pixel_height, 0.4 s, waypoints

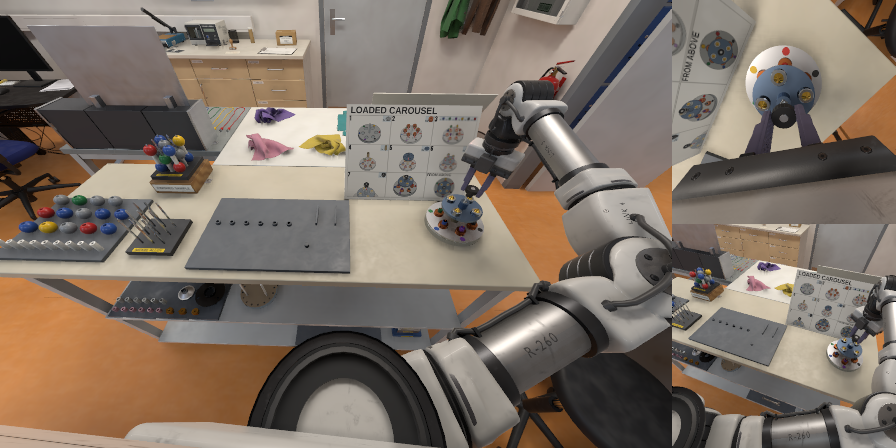R 370 393 471, 0 100 0, 70 0 -71, 31. Base. Camera 545, 0 75 66, 100 0 0

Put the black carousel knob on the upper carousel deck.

R471189146500500500469 B500500500
